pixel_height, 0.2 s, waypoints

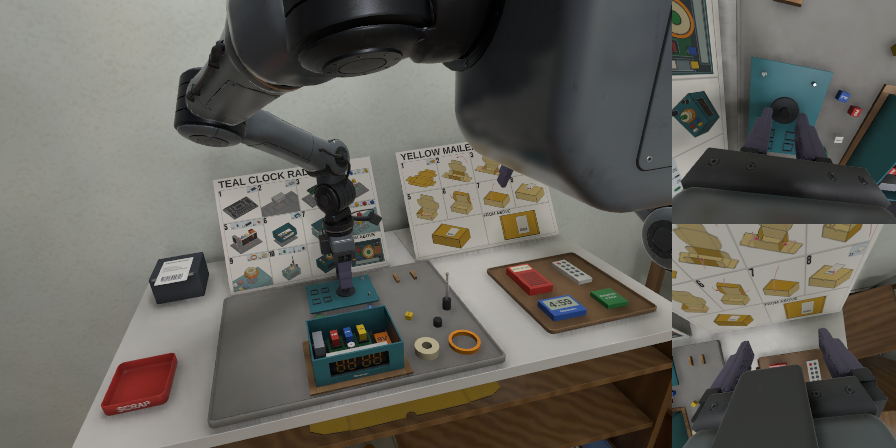R 420 343 909, -8 91 41, 98 0 18, 94. L -31 500 774, 0 100 0, 17 0 -99, 34. Base. Camera 557, -4 42 91, 99 10 0

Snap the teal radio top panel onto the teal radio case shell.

R522176214 L344282043 B500500500
